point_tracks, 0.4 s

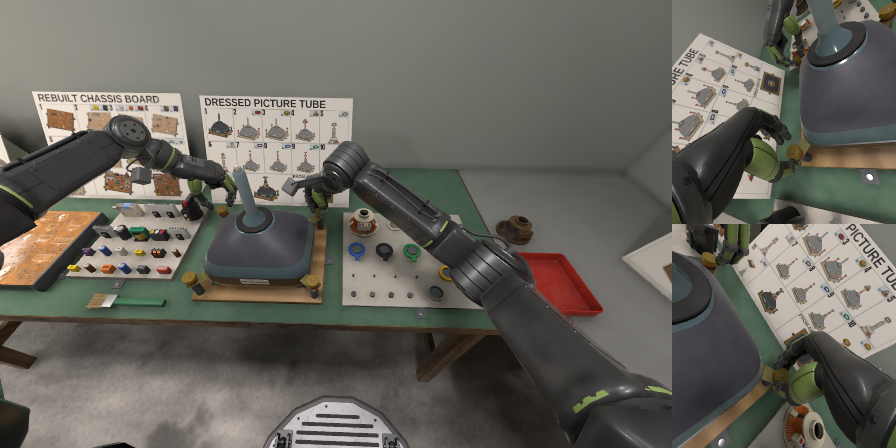R -46 -35 646, -1 68 73, -46 -65 60, 16, tips 13 29 124, 24 56 125, 8 63 126, -10 43 56, -22 42 51. L -297 -54 640, 0 67 74, -91 30 -27, 29, tips 15 -24 125, 23 -69 125, 7 -69 125, -10 -40 66, -21 -39 59. Base. Head 2 47. Camera 523, 0 -68 -73
0: (314.8, 170.5, 0.558)
1: (320.1, 213.7, 0.636)
2: (314.2, 205.1, 0.657)
3: (0.013, 0.029, 0.124)
4: (0.024, 0.056, 0.125)
5: (0.008, 0.063, 0.126)
6: (-0.010, 0.043, 0.056)
7: (-0.022, 0.042, 0.051)
10: (199.6, 161.6, 0.551)
11: (208.3, 204.6, 0.633)
12: (228.5, 199.2, 0.647)
13: (0.015, -0.024, 0.125)
14: (0.023, -0.069, 0.125)
15: (0.007, -0.069, 0.125)
16: (-0.010, -0.040, 0.066)
17: (-0.021, -0.039, 0.059)
base: (0.000, 0.000, 0.000)
head: (0.031, 0.821)

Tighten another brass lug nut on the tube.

0: (316.2, 170.7, 0.560)
1: (319.6, 212.0, 0.642)
2: (317.8, 206.6, 0.655)
3: (0.021, 0.058, 0.113)
4: (0.021, 0.046, 0.121)
5: (0.005, 0.044, 0.116)
6: (-0.011, 0.044, 0.055)
7: (-0.021, 0.042, 0.051)
10: (199.8, 161.5, 0.551)
11: (208.4, 204.5, 0.633)
12: (228.6, 199.1, 0.647)
13: (0.016, -0.024, 0.125)
14: (0.024, -0.069, 0.125)
